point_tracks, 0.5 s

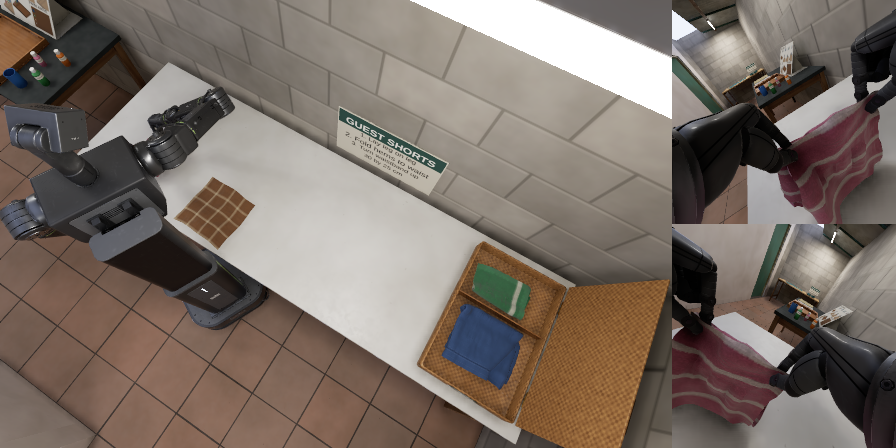R -805 -411 1638, -38 42 82, -84 -53 -11, 0, tips 14 28 104, 14 40 105, 5 38 53, -9 36 47, -18 35 43. L -871 -313 1599, -6 -4 100, 77 64 7, 0, tips 14 -29 104, 14 -41 105, 5 -38 53, -9 -36 47, -18 -35 43. Base. Camera 1583, 3 -34 -94
0: (154.2, 113.0, 1.539)
1: (156.9, 132.3, 1.639)
2: (152.9, 129.8, 1.637)
3: (0.014, 0.028, 0.104)
4: (0.014, 0.040, 0.105)
5: (0.005, 0.038, 0.053)
6: (-0.009, 0.036, 0.047)
7: (-0.018, 0.035, 0.043)
10: (120.7, 146.4, 1.479)
11: (137.0, 152.6, 1.599)
12: (133.3, 149.6, 1.598)
13: (0.014, -0.029, 0.104)
14: (0.014, -0.041, 0.105)
15: (0.005, -0.038, 0.053)
16: (-0.009, -0.036, 0.047)
17: (-0.018, -0.035, 0.043)
base: (0.000, 0.000, 0.000)

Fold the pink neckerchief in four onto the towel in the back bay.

0: (148.1, 99.9, 1.491)
1: (149.5, 118.8, 1.592)
2: (145.6, 115.8, 1.589)
3: (0.018, 0.062, 0.087)
4: (0.022, 0.009, 0.082)
10: (110.1, 131.9, 1.434)
11: (127.0, 138.2, 1.555)
12: (123.4, 134.8, 1.552)
13: (0.017, -0.061, 0.088)
14: (0.021, -0.009, 0.083)
15: (0.005, -0.038, 0.052)
16: (-0.009, -0.035, 0.047)
